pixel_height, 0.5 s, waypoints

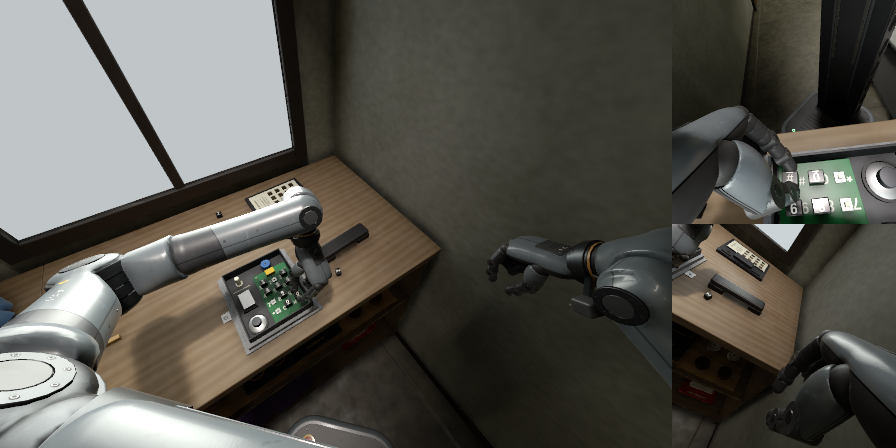R 322 448 253, 0 100 0, -40 0 92, 7, tips 17 30 124, 25 63 125, 6 44 75, -13 40 67. L -88 585 299, -42 90 -12, -75 -27 61, 2, tips 16 -33 123, 24 -58 126, 6 -44 68, -13 -41 60. Base. Head 11 48. Camera 642, 0 75 66, 100 0 0

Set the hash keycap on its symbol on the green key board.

R503280194500500500501t500500500i500501500m500500500r500500500 L299293050500499500498t502493498i499508498m500501501r500500501 B500500500
